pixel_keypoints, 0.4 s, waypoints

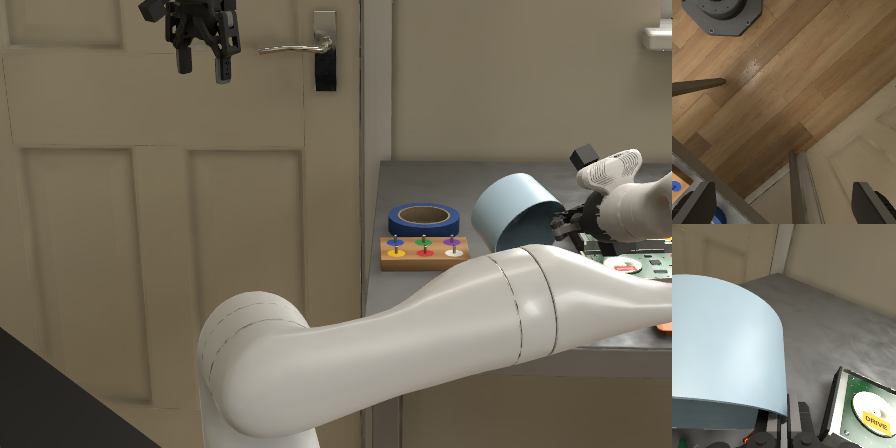R 327 -8 1547, -29 4 96, 89 -37 29, 4. L -193 -224 1600, 1 93 36, -69 -25 68, 85. Camera 633, -1 -93 -36

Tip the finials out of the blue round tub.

R759412512710463506719454507 L363148500340263494396276506
